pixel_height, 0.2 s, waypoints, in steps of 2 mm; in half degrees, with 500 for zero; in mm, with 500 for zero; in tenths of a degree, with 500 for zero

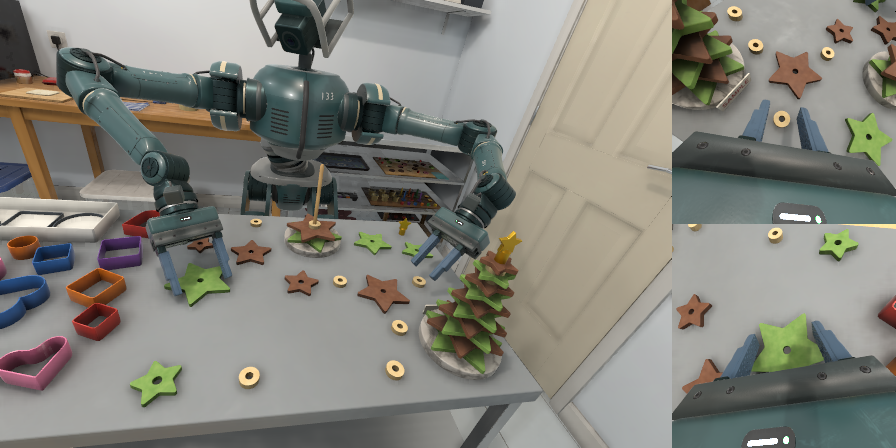R -179 385 417, 46 71 -54, -76 0 -65, 75. L 238 358 497, -59 70 -40, -56 0 83, 39. Base. Camera 1205, 7 50 86, 99 -15 0

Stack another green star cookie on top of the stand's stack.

R202280408500500500497 L425266423 B500500500
